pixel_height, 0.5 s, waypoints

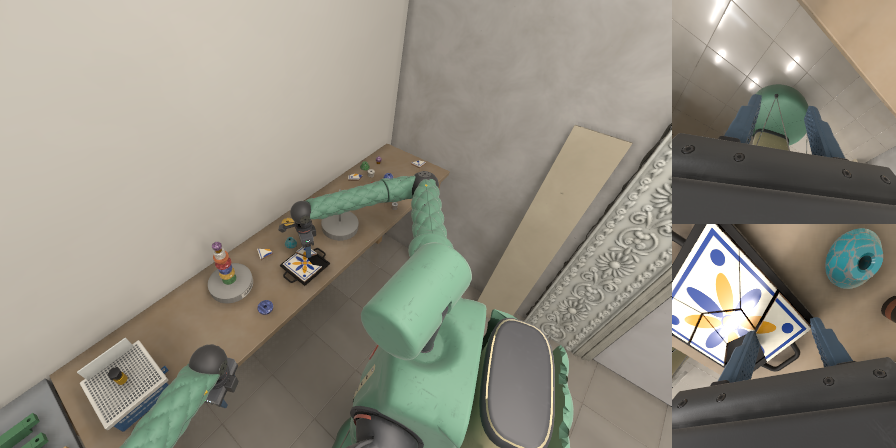R -130 1095 935, 1 100 0, -31 1 95, 61. L -317 1043 347, 0 100 0, 24 0 97, 52. Base. Camera 1139, 0 71 70, 100 1 0

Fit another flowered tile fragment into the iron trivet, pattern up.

R306249040500500500495 L227392096 B500500500
